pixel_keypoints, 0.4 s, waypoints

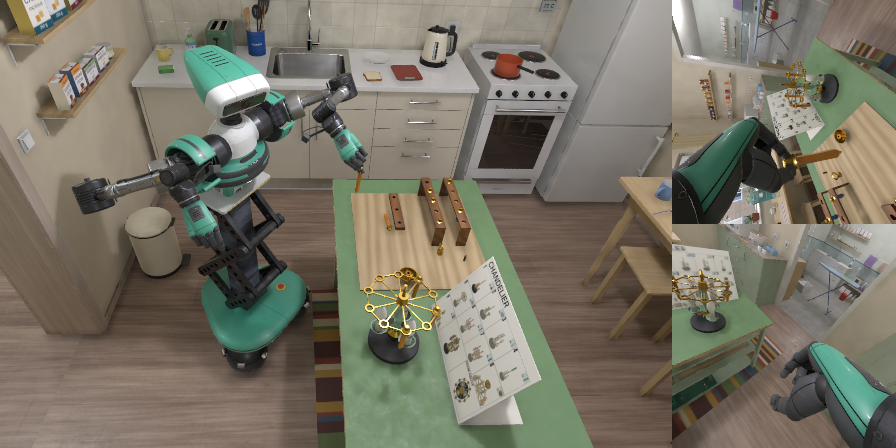R -330 50 1252, 19 63 75, 46 62 -64, 16, tips 15 25 125, 15 68 125, 6 44 74, -10 40 66, -21 38 59. L 83 -186 1469, 60 51 62, -17 -68 72, 2, tips 16 -33 124, 17 -55 126, 7 -45 63, -10 -43 56, -22 -42 51. Base. Camera 1278, 4 -73 -68

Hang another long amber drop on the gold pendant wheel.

R366484500382521498384530502t500500500i500499500m500500500l500500500 L503383499523414497525418502t502482494i502517493m500500500r500500500l501501500 B577429464
